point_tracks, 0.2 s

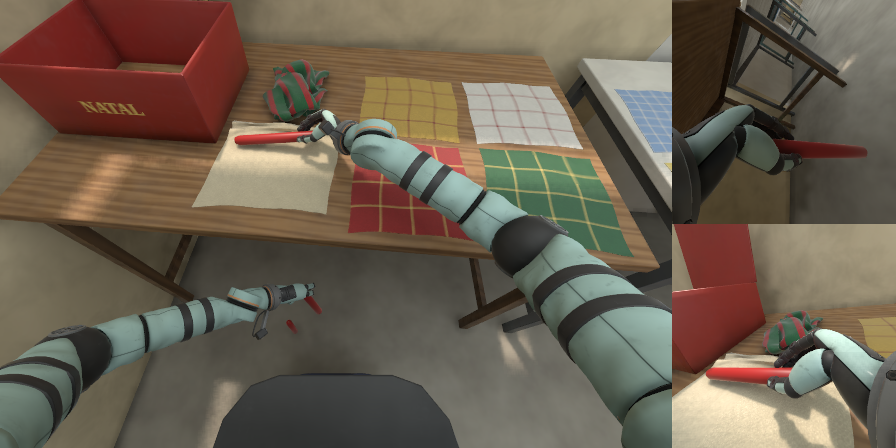R -76 -203 611, -83 16 53, 9 -90 43, 15, tips 13 25 104, 17 50 105, 3 55 105. L -91 199 779, 16 23 96, -93 37 7, 17, tips 13 -23 104, 18 -53 106, 3 -52 105. Base. Head 0 46. Camera 1265, 0 -52 -86
0: (346.7, 112.4, 0.548)
1: (299.9, 138.6, 0.604)
2: (302.2, 126.8, 0.619)
3: (0.013, 0.025, 0.104)
4: (0.017, 0.050, 0.105)
5: (0.003, 0.055, 0.105)
10: (289.7, 293.4, 0.664)
11: (297.4, 294.6, 0.781)
12: (309.1, 290.2, 0.778)
13: (0.013, -0.023, 0.104)
14: (0.018, -0.053, 0.106)
15: (0.003, -0.052, 0.105)
base: (0.000, 0.000, 0.000)
head: (0.001, 0.799)

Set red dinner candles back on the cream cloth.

0: (347.3, 116.8, 0.557)
1: (301.6, 139.7, 0.616)
2: (302.9, 132.9, 0.625)
3: (0.013, 0.032, 0.102)
4: (0.017, 0.051, 0.105)
5: (0.004, 0.048, 0.102)
10: (289.6, 293.4, 0.664)
11: (299.6, 293.7, 0.780)
12: (306.7, 291.1, 0.779)
13: (0.015, -0.037, 0.100)
14: (0.017, -0.041, 0.102)
15: (0.004, -0.049, 0.104)
